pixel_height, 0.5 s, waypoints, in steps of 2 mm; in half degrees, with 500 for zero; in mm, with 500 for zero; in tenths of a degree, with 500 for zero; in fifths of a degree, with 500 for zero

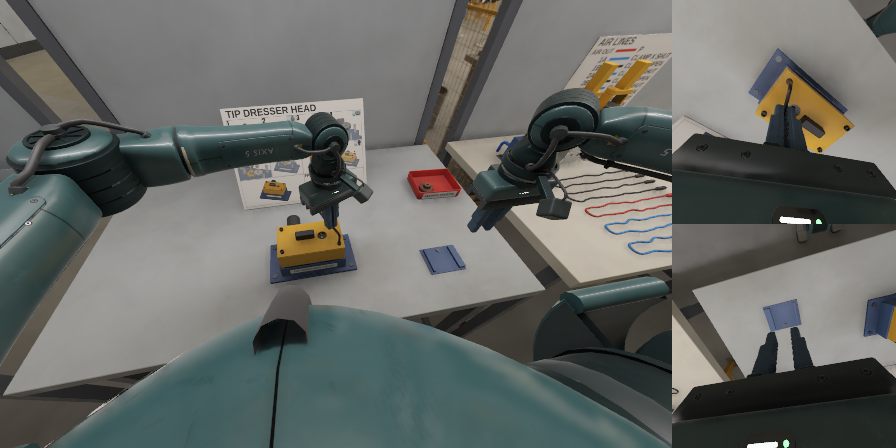R 289 343 287, 0 100 1, -99 0 -16, 20. L -12 398 339, 3 100 -3, -82 0 -58, 4. Base. Head -10 50. Camera 1393, 0 77 64, 100 0 0

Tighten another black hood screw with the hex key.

R480223525 L333212511500412499496 B500500500 E500500
